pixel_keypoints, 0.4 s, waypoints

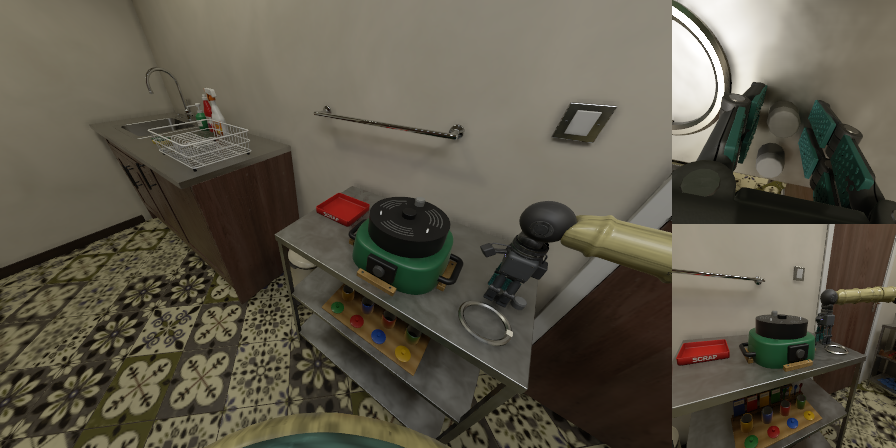R 441 180 607, 0 80 60, 63 -46 62, 44. Camera 529, 0 -80 -60

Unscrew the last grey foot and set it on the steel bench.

R700510402664571429685560400
